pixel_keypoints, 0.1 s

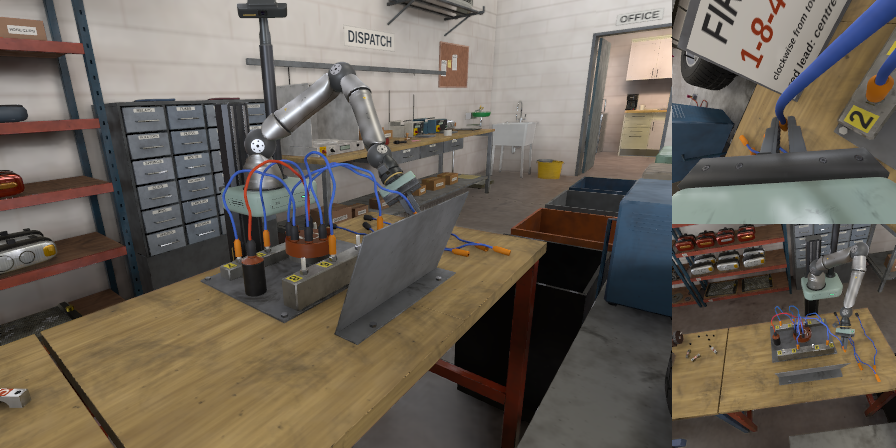R 232 -24 1123, 44 82 -36, -82 53 21, 10. Base. Camera 444, -5 -96 -29

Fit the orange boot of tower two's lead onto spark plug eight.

R554417481581461481575466477 B500500500
